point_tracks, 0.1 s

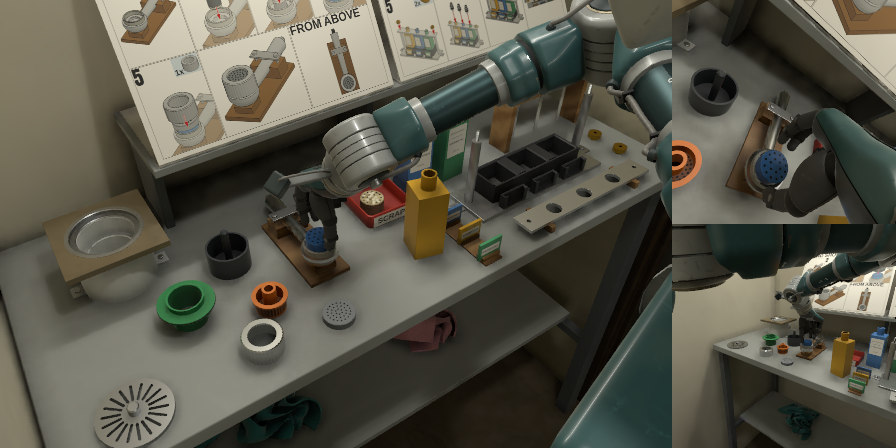R -25 7 903, 3 76 65, -43 -58 69, 54, tips 15 13 124, 24 82 125, 6 82 125, -10 42 58, -22 41 53. Camera 680, -3 -75 -66
0: (314.6, 162.1, 0.824)
1: (328.9, 242.6, 0.877)
2: (308.6, 213.7, 0.928)
3: (0.015, 0.013, 0.124)
4: (0.024, 0.082, 0.125)
5: (0.006, 0.082, 0.125)
6: (-0.010, 0.042, 0.058)
7: (-0.022, 0.041, 0.053)

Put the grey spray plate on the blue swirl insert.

0: (316.0, 153.7, 0.795)
1: (334.1, 238.9, 0.845)
2: (306.7, 206.9, 0.901)
3: (0.015, 0.007, 0.124)
4: (0.024, 0.087, 0.125)
5: (0.006, 0.087, 0.125)
6: (-0.010, 0.041, 0.063)
7: (-0.022, 0.040, 0.057)
